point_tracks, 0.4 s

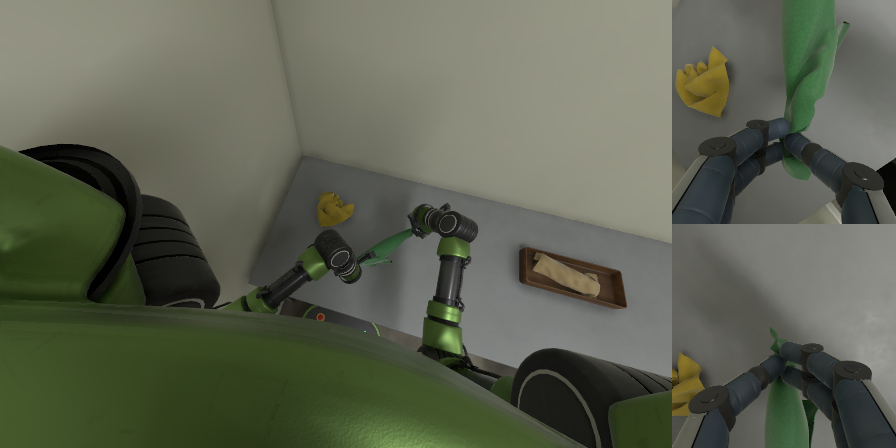R 282 14 867, 5 26 96, 57 78 -24, 0, tips 0 -7 146, 12 5 147, -12 4 147. L 51 123 815, 13 -1 99, 41 91 -5, 0, tips 0 9 145, 12 -4 147, -12 -4 146. Base. Head 18 66. Camera 1804, 0 -41 -91
0: (425.6, 217.1, 0.751)
1: (413.2, 224.6, 0.869)
2: (416.9, 229.1, 0.864)
3: (0.000, -0.007, 0.146)
4: (0.012, 0.005, 0.147)
5: (-0.012, 0.004, 0.147)
10: (347.4, 266.8, 0.696)
11: (351.6, 262.9, 0.814)
12: (349.1, 257.4, 0.815)
13: (0.000, 0.009, 0.145)
14: (0.012, -0.004, 0.147)
15: (-0.012, -0.004, 0.146)
base: (0.000, 0.000, 0.000)
head: (0.310, 1.145)

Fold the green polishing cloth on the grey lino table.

0: (427.2, 216.3, 0.752)
1: (414.6, 223.9, 0.871)
2: (418.3, 228.4, 0.866)
3: (0.000, 0.002, 0.142)
4: (0.012, -0.003, 0.144)
5: (-0.012, -0.002, 0.144)
10: (345.7, 267.7, 0.695)
11: (350.1, 263.7, 0.813)
12: (347.6, 258.2, 0.814)
13: (0.000, 0.001, 0.142)
14: (0.012, 0.004, 0.144)
15: (-0.012, 0.002, 0.144)
